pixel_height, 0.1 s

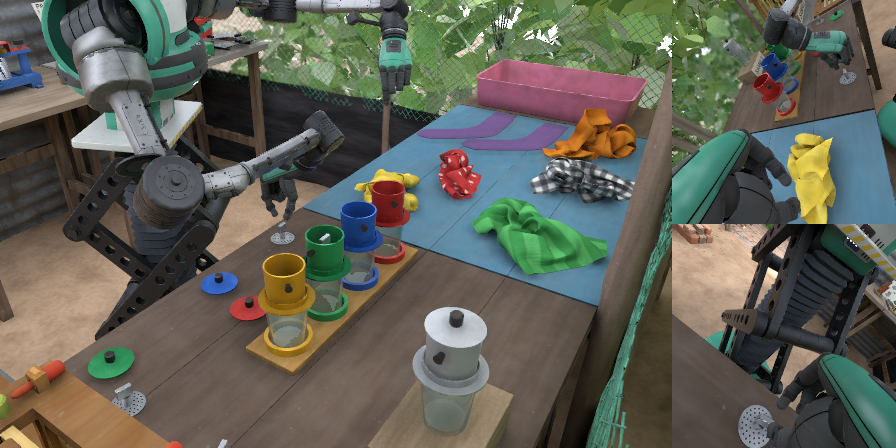R -125 583 1047, 0 100 -1, -86 0 51, 7, tips 15 31 124, 16 62 125, 6 44 74, -9 40 65, -21 39 59. L 118 429 1338, 0 100 0, 6 0 100, 5, tips 15 -32 124, 15 -61 125, 6 -44 74, -10 -40 66, -21 -39 60. Base. Camera 649, -1 51 86, 100 1 0

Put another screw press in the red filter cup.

R279212066500501500499t500499500i500500500m500500500r500500500l500500500 L385097221500500500501t500500500i500499500m500500500r500500500l500500500 B500500500
